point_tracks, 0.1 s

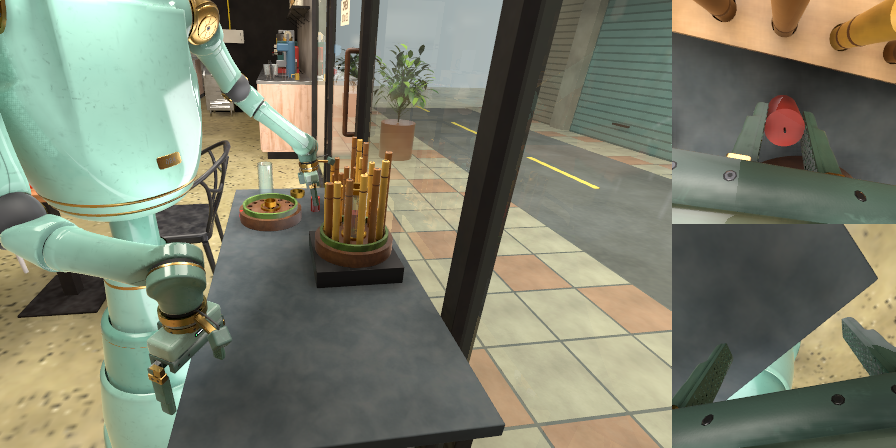R -235 257 619, -3 90 44, -38 39 -84, 110. L -77 -88 1371, 14 88 46, 14 44 -89, 32. Base. Camera 567, 3 -90 -44
0: (184.4, 319.9, 0.567)
1: (219.6, 349.4, 0.674)
2: (165.3, 407.3, 0.565)
10: (308.8, 168.8, 1.316)
11: (315.0, 202.1, 1.348)
12: (313.7, 196.7, 1.394)
base: (0.000, 0.000, 0.000)

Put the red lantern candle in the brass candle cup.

0: (184.3, 319.9, 0.567)
1: (219.6, 349.4, 0.674)
2: (165.2, 407.4, 0.565)
10: (308.8, 164.6, 1.309)
11: (315.0, 197.7, 1.345)
12: (313.9, 193.3, 1.383)
